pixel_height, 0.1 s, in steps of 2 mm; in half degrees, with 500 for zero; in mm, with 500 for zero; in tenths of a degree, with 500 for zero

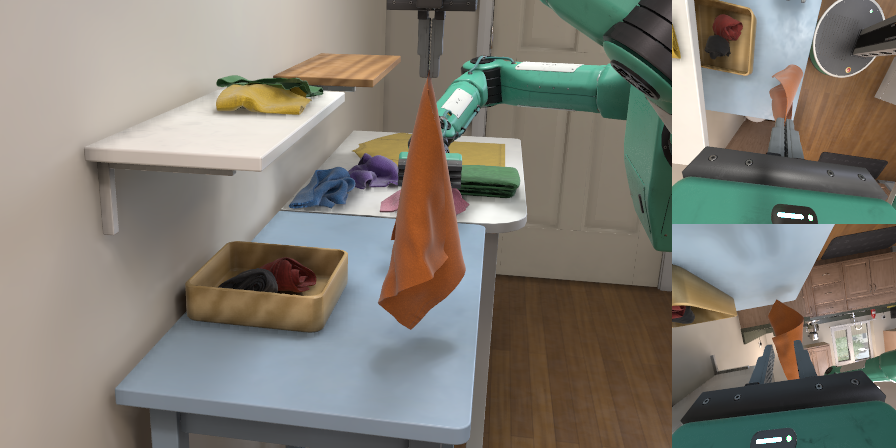R 160 374 1300, -12 30 -95, 99 -1 -12, 29. L 123 126 1058, 0 100 0, 98 0 -20, 2. Base. Camera 1328, 0 31 95, 100 -1 0

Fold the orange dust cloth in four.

R427199477 L429067601500500500499 B500500500
